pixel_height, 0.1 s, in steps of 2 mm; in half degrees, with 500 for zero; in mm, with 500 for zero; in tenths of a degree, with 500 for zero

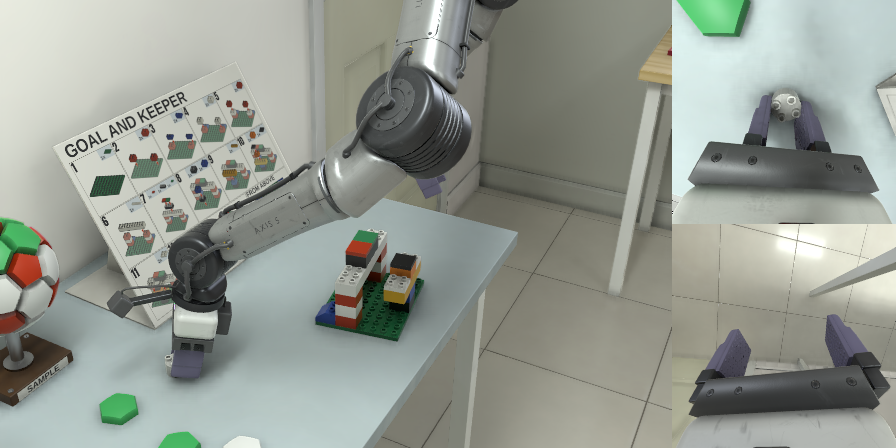R 205 808 1562, 43 85 -28, -20 -22 -96, 94. L -213 723 878, -24 97 -4, -16 0 99, 31. Base. Camera 1492, 0 50 87, 100 1 0

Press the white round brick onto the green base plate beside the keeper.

R433183342 L185358384500500500469 B500500500
